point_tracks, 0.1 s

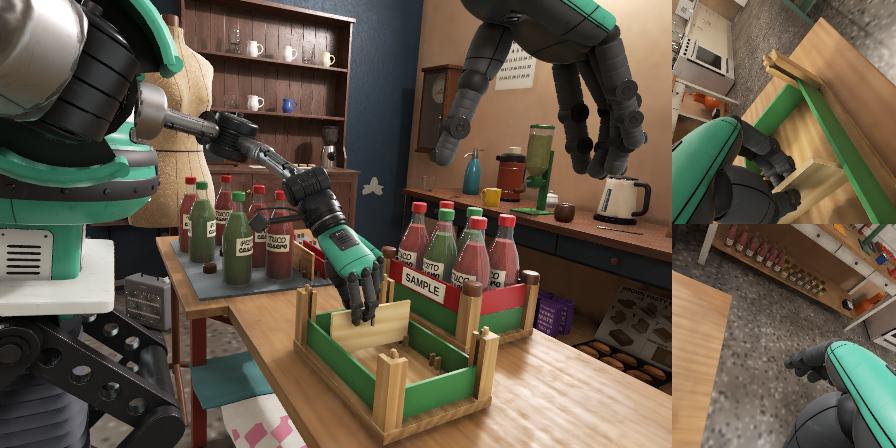R 140 -53 334, -7 97 21, 99 4 11, 96, tips 15 -12 123, 21 106 124, 4 106 125, -13 107 122, -28 104 102. L 33 141 681, 20 93 31, -52 -16 84, 2, tips 15 -38 124, 23 -55 125, 7 -55 125, -10 -43 56, -22 -41 51. Base. Camera 368, 6 -98 -21
0: (544.0, -16.7, 0.308)
1: (444.6, 149.3, 0.327)
2: (587.4, 158.6, 0.340)
3: (0.015, -0.012, 0.123)
4: (0.021, 0.106, 0.124)
5: (0.004, 0.106, 0.125)
6: (-0.013, 0.107, 0.122)
7: (-0.028, 0.104, 0.102)
10: (340.6, 242.6, 0.644)
11: (352.1, 310.5, 0.690)
12: (359.8, 315.1, 0.672)
13: (0.015, -0.038, 0.124)
14: (0.023, -0.055, 0.125)
15: (0.007, -0.055, 0.125)
16: (-0.010, -0.043, 0.056)
17: (-0.022, -0.041, 0.051)
base: (0.000, 0.000, 0.000)

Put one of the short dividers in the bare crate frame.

0: (543.5, -16.6, 0.308)
1: (444.2, 149.1, 0.327)
2: (586.9, 158.5, 0.341)
10: (340.7, 242.9, 0.645)
11: (352.5, 310.9, 0.690)
12: (359.6, 315.2, 0.673)
13: (0.016, -0.049, 0.121)
14: (0.022, -0.049, 0.123)
15: (0.006, -0.050, 0.123)
16: (-0.011, -0.042, 0.056)
17: (-0.021, -0.041, 0.051)
